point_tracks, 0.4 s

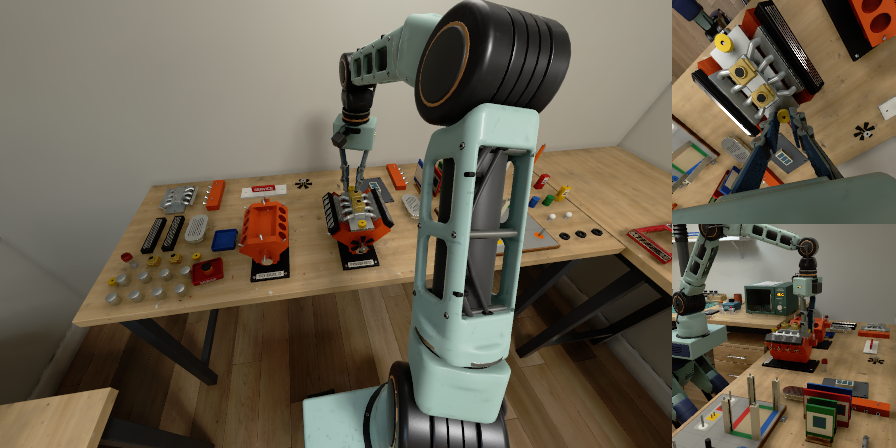R 45 -112 715, 0 71 70, -97 -17 17, 19. Base. Camera 1393, 0 -70 -71
0: (353.3, 143.3, 0.631)
1: (357.9, 184.1, 0.712)
2: (344.2, 182.1, 0.718)
base: (0.000, 0.000, 0.000)

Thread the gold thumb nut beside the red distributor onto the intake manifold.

0: (353.7, 143.0, 0.632)
1: (356.9, 183.5, 0.713)
2: (345.9, 181.9, 0.719)
